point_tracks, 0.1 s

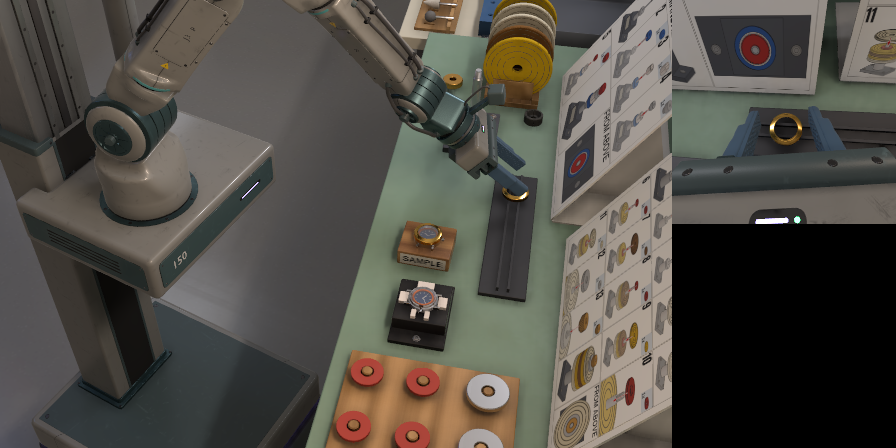R 292 -78 1366, 76 52 39, -10 69 -72, 54. Camera 1823, -2 -73 -69
0: (464.2, 132.5, 1.319)
1: (514.8, 160.0, 1.393)
2: (517.4, 189.7, 1.340)

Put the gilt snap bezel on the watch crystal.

0: (464.0, 134.8, 1.322)
1: (514.5, 162.1, 1.396)
2: (517.0, 191.9, 1.343)
